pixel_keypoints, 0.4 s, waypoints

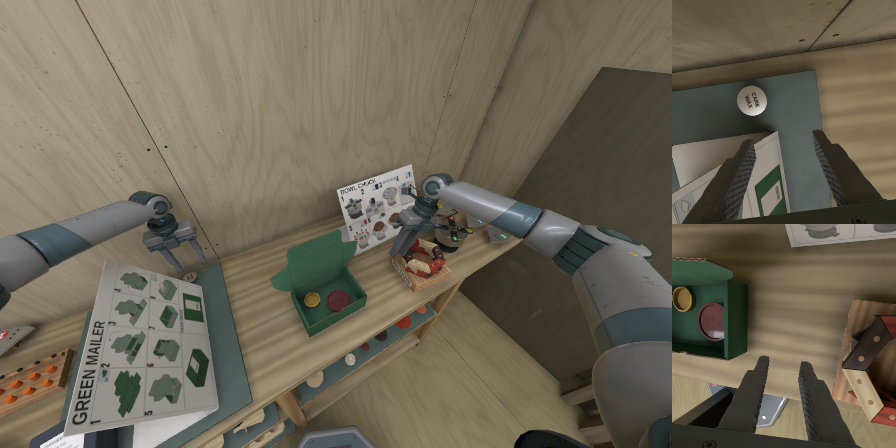R 213 97 772, -28 79 55, 87 -3 49, 34. L -511 136 791, 0 73 69, 87 -34 36, 65. Base. Camera 772, 0 -74 -67

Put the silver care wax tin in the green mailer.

R577500500 L331521530360547527334561527 B500500500
